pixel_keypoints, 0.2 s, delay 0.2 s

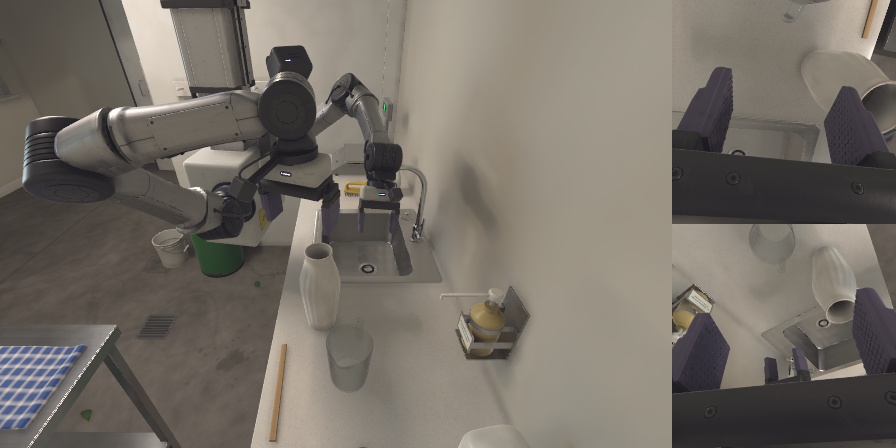R -56 -13 505, 3 83 56, -91 -21 36, 94. L 104 9 788, -6 98 19, -100 -6 -3, 70. Base. Camera 831, -1 -83 -55

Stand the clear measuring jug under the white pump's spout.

R456380500 L537495532513558529548567504 B500500500
